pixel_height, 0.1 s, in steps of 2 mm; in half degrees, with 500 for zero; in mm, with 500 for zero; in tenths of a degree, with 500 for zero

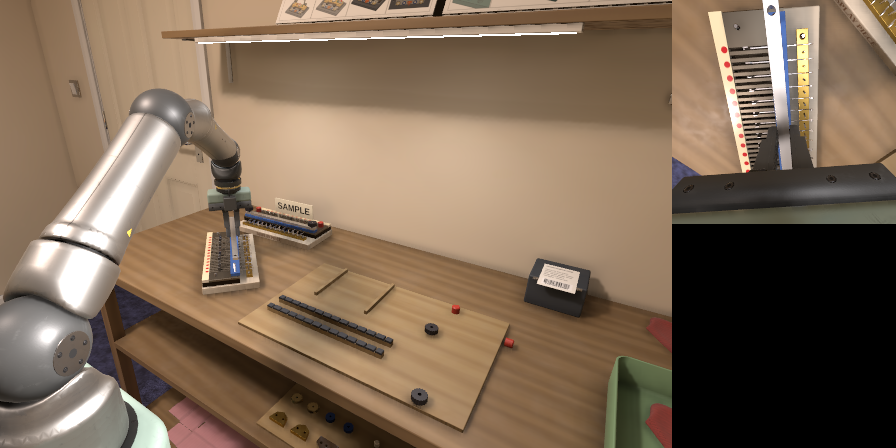R -285 446 1022, 0 100 0, 96 0 26, 13. Base. Camera 1343, 0 38 92, 100 0 0

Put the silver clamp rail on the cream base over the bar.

R232233445500500500487 B500500500
